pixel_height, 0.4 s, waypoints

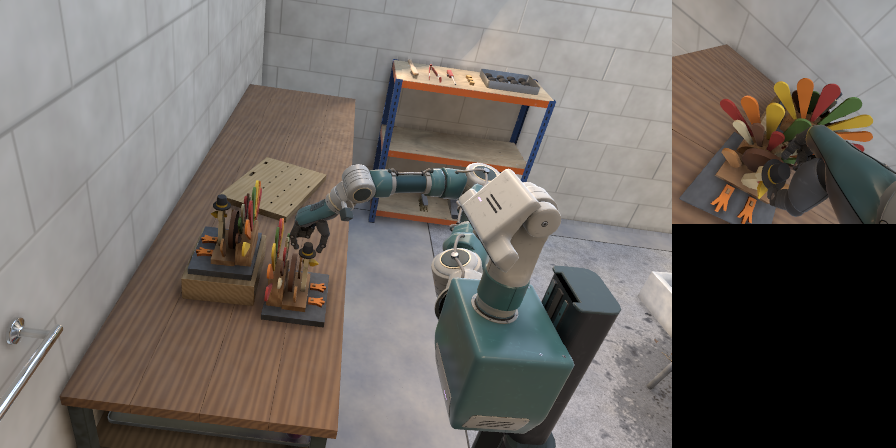R 27 778 1084, 1 100 2, -100 1 8, 27, tips 16 18 124, 15 76 125, 7 44 72, -10 40 64, -21 40 58. Base. Camera 960, 7 54 84, 99 -13 0

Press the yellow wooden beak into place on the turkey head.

R307244187500500500501t500500500i500501500m500500502r500500502l500500502 B500500500
